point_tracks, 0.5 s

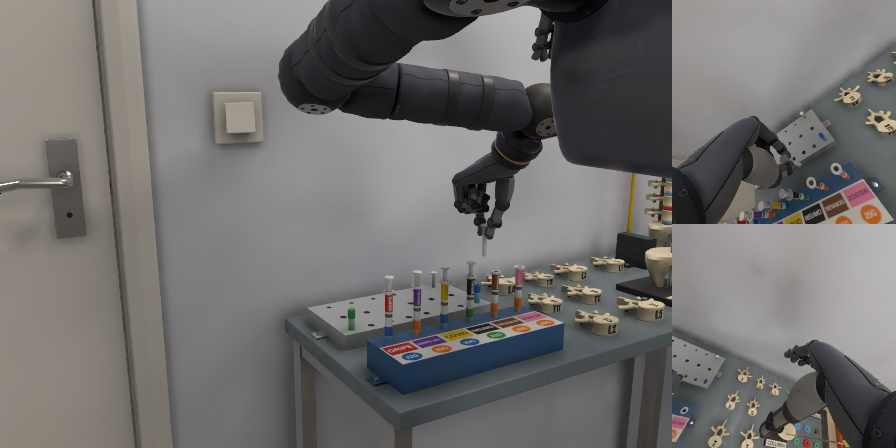R 375 -289 984, 1 98 21, -31 -19 93, 96, tips 15 -12 123, 21 106 124, 4 106 125, -13 107 122, -28 104 102. L 238 8 944, -2 96 27, 46 24 -85, 0, tips 15 -37 124, 16 -55 125, 7 -44 67, -10 -42 59, -22 -41 53. Camera 367, -2 -98 -21
0: (564.7, -27.2, 0.959)
1: (584.3, 46.7, 0.929)
2: (538.1, 52.3, 1.038)
3: (0.015, -0.012, 0.123)
4: (0.021, 0.106, 0.124)
5: (0.004, 0.106, 0.125)
6: (-0.013, 0.107, 0.122)
7: (-0.028, 0.104, 0.102)
10: (490.4, 153.2, 0.912)
11: (488.3, 229.4, 0.936)
12: (479.8, 226.3, 0.953)
13: (0.015, -0.037, 0.124)
14: (0.016, -0.055, 0.125)
15: (0.007, -0.044, 0.067)
16: (-0.010, -0.042, 0.059)
17: (-0.022, -0.041, 0.053)

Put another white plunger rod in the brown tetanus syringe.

0: (564.5, -27.3, 0.958)
1: (584.1, 46.6, 0.930)
2: (537.9, 52.2, 1.038)
10: (498.0, 155.3, 0.900)
11: (495.8, 232.6, 0.923)
12: (487.0, 229.4, 0.940)
13: (0.015, -0.042, 0.123)
14: (0.017, -0.050, 0.124)
16: (-0.010, -0.041, 0.060)
17: (-0.021, -0.041, 0.054)
